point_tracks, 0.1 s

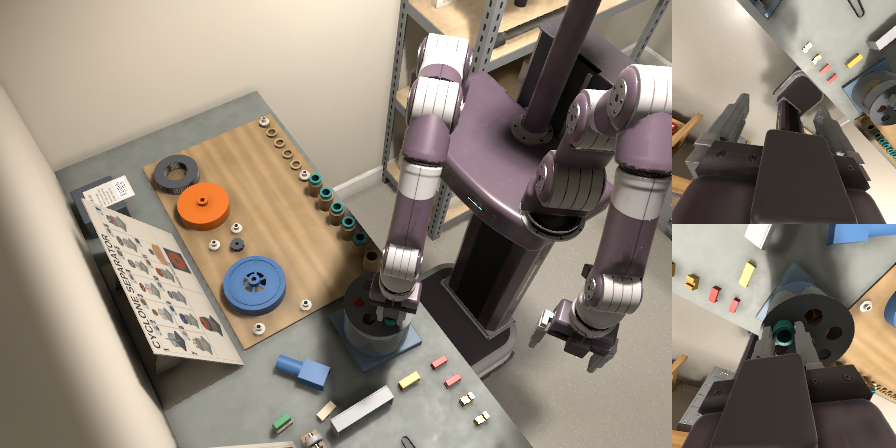R 115 191 1250, -1 57 82, -97 -20 13, 31. L 403 224 1057, -1 57 82, -90 -36 24, 94. Base. Camera 1313, 1 -57 -82
0: (395.4, 286.6, 1.151)
1: (401.9, 316.9, 1.247)
2: (378.0, 311.4, 1.253)
10: (587.0, 320.0, 0.958)
11: (531.1, 336.6, 1.070)
12: (595.0, 363.3, 1.043)
base: (0.000, 0.000, 0.000)

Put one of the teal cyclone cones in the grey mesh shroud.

0: (395.2, 288.5, 1.160)
1: (394.5, 316.9, 1.257)
2: (385.0, 314.8, 1.260)
10: (587.0, 319.9, 0.958)
11: (531.1, 336.5, 1.070)
12: (595.0, 363.2, 1.043)
